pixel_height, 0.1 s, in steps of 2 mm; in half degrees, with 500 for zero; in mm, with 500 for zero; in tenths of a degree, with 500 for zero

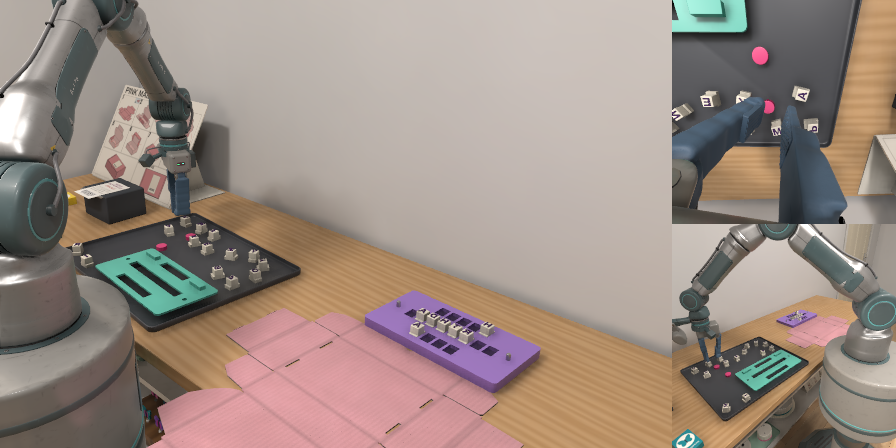R -365 534 1369, 0 100 -2, -45 2 89, 25. Base. Camera 1371, 1 38 92, 100 -2 0

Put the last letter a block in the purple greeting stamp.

R169210411501496501500
